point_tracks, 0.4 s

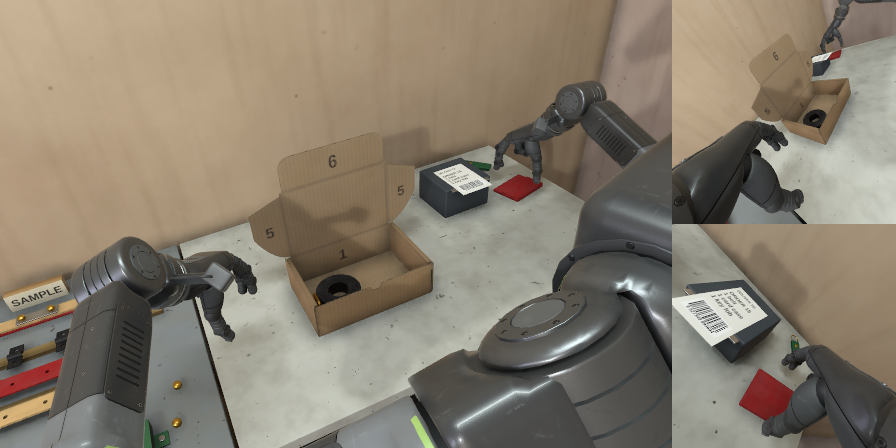R 426 -125 1140, 9 81 58, -62 -41 67, 86, tips 15 -2 125, 24 99 126, 7 99 125, -10 40 66, -21 39 59. L -144 124 709, 27 72 64, -18 69 -70, 67, tips 15 -6 124, 24 -88 126, 6 -88 125, -10 -40 66, -21 -39 60. Base. Camera 658, -10 -81 -58
0: (523.7, 122.1, 1.070)
1: (537.2, 177.5, 1.105)
2: (498.0, 162.2, 1.176)
3: (0.015, -0.002, 0.125)
4: (0.024, 0.099, 0.126)
5: (0.007, 0.099, 0.125)
6: (-0.010, 0.040, 0.066)
7: (-0.021, 0.039, 0.059)
10: (199.7, 252.2, 0.632)
11: (226.4, 333.7, 0.679)
12: (245.6, 284.8, 0.740)
13: (0.015, -0.006, 0.124)
14: (0.024, -0.088, 0.126)
15: (0.006, -0.088, 0.125)
16: (-0.010, -0.040, 0.066)
17: (-0.021, -0.039, 0.060)
base: (0.000, 0.000, 0.000)

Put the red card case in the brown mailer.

0: (521.4, 138.0, 1.092)
1: (534.8, 191.9, 1.127)
2: (496.2, 175.9, 1.198)
3: (0.015, -0.004, 0.125)
4: (0.024, 0.098, 0.125)
5: (0.007, 0.098, 0.125)
6: (-0.010, 0.040, 0.067)
7: (-0.021, 0.039, 0.060)
10: (199.8, 252.2, 0.632)
11: (226.4, 333.6, 0.679)
12: (245.6, 284.8, 0.740)
13: (0.015, -0.007, 0.124)
15: (0.006, -0.089, 0.125)
16: (-0.010, -0.041, 0.066)
